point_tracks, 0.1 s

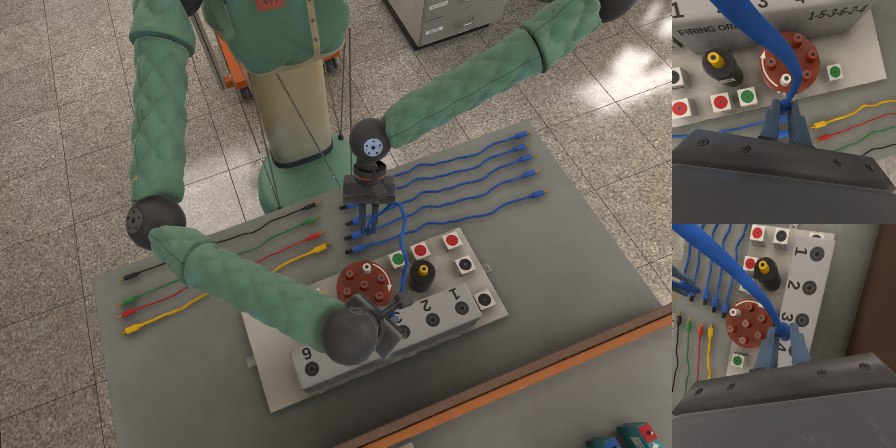R 101 181 874, 39 5 92, 70 63 -33, 17. L 73 8 1016, 1 85 52, -100 -3 8, 13. Base. Camera 1952, -6 -43 -90
0: (366.8, 325.4, 0.764)
1: (379.8, 309.1, 0.881)
2: (393.7, 322.2, 0.868)
10: (368.6, 178.5, 0.953)
11: (360.1, 226.3, 1.017)
12: (374.6, 226.7, 1.015)
base: (0.000, 0.000, 0.000)

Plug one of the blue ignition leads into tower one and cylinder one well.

0: (395.8, 323.0, 0.773)
1: (411.0, 306.1, 0.884)
2: (418.9, 313.1, 0.877)
10: (363.9, 183.3, 0.953)
11: (361.2, 232.4, 1.011)
12: (370.2, 231.9, 1.011)
